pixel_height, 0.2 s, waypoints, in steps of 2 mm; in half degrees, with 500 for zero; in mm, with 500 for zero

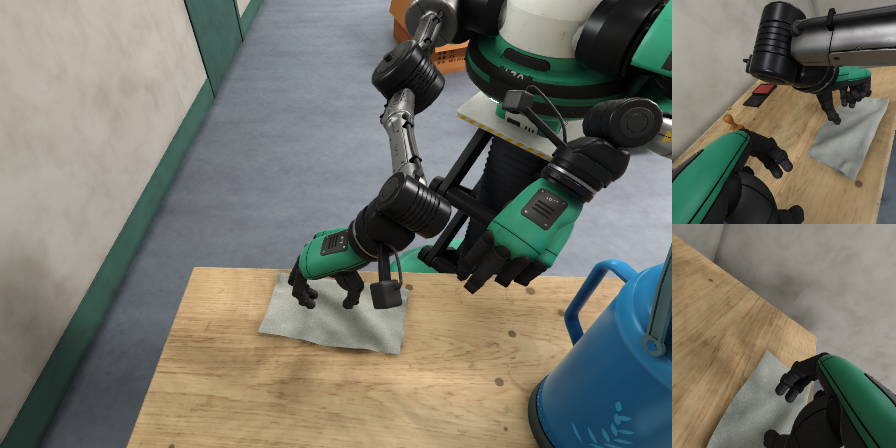R -38 513 315, 0 100 0, -98 0 18, 39, tips 15 20 124, 24 74 125, 6 73 125, -10 40 66, -21 39 59. L 165 442 316, -22 97 7, 67 10 74, 38, tips 15 -21 124, 24 -73 125, 6 -74 125, -10 -40 66, -21 -39 59. Camera 1464, -4 74 67, 100 5 0

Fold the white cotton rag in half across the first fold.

R327299475500500500499t500500500m500499500r500500500l500500500 L479265511500500500501t500500500r500500500l500500500
